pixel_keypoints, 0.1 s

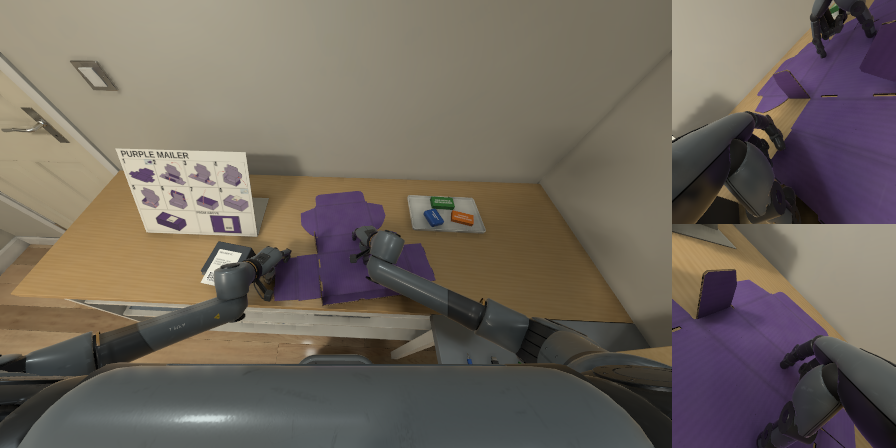R 89 86 788, -1 57 82, -24 -80 55, 57, tips 17 -4 123, 28 95 125, 6 43 75, -13 40 67. L -190 149 752, 3 49 87, -39 81 -44, 29, tips 14 -14 108, 27 -77 109, 6 -44 75, -13 -40 67. Base. Head 0 55. Camera 711, 0 -58 -82

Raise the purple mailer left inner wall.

R528515523527553523522531514t506506501i499489501m500500500r500500500 L434541484441570489447553484t506499499i500500500m500500500r500500500 B500500500
